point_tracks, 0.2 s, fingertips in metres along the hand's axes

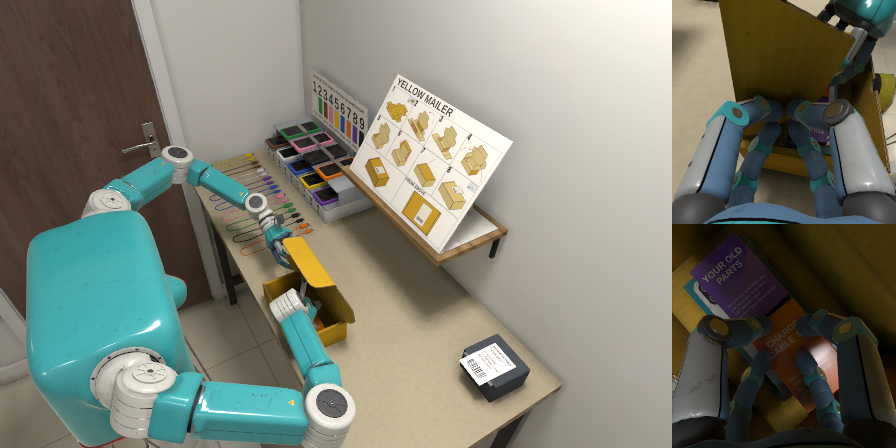R -81 252 1236, 13 27 95, 56 77 -30, 32, tips 0 -22 123, 22 0 123, 0 23 124, -23 0 123. L -117 111 1295, 57 76 -29, -37 -8 -92, 12, tips 0 12 123, 11 0 122, 0 -13 123, -15 0 124. Base. Camera 1900, 0 -76 -65
0: (296.3, 310.2, 1.122)
1: (300.6, 306.3, 1.244)
2: (310.7, 321.8, 1.228)
3 thumb: (0.000, -0.022, 0.123)
4 index: (0.022, 0.000, 0.123)
5 middle: (0.000, 0.023, 0.124)
6 ring: (-0.023, 0.000, 0.123)
10: (272.6, 229.5, 1.331)
11: (292.1, 261.3, 1.281)
12: (297.1, 261.2, 1.310)
13 thumb: (0.000, 0.012, 0.123)
14 index: (0.011, 0.000, 0.122)
15 middle: (0.000, -0.013, 0.123)
16 ring: (-0.015, 0.000, 0.124)
base: (0.000, 0.000, 0.000)

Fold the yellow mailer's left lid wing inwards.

0: (297.1, 313.2, 1.128)
1: (299.8, 307.4, 1.252)
2: (312.3, 326.9, 1.232)
5 middle: (0.000, 0.036, 0.128)
6 ring: (-0.036, 0.000, 0.127)
10: (272.3, 235.8, 1.305)
11: (298.8, 265.1, 1.267)
12: (302.3, 264.3, 1.301)
13 thumb: (0.000, 0.015, 0.124)
14 index: (0.013, 0.000, 0.123)
16 ring: (-0.014, 0.000, 0.123)
